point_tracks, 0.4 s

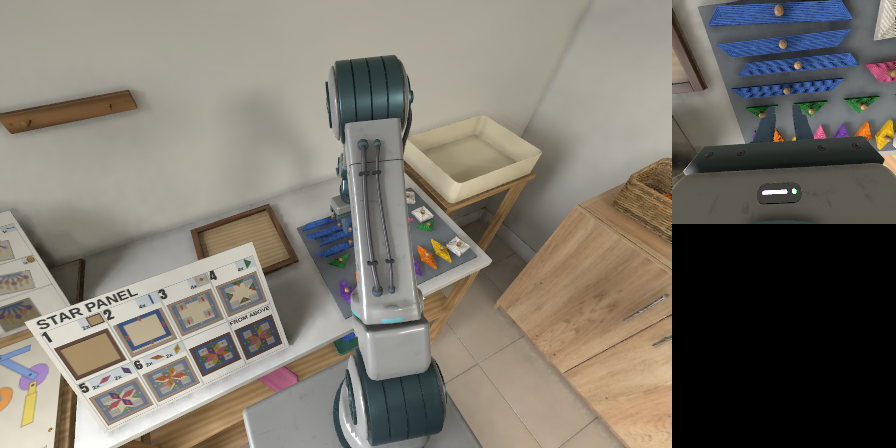R 44 7 911, 0 66 75, 90 -32 29, 24. Base. Camera 798, 0 -66 -75
0: (351.5, 195.9, 0.822)
1: (343.2, 227.9, 0.905)
2: (356.4, 223.0, 0.918)
base: (0.000, 0.000, 0.000)

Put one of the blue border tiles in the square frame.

0: (353.0, 207.7, 0.867)
1: (345.0, 237.0, 0.950)
2: (357.5, 232.2, 0.963)
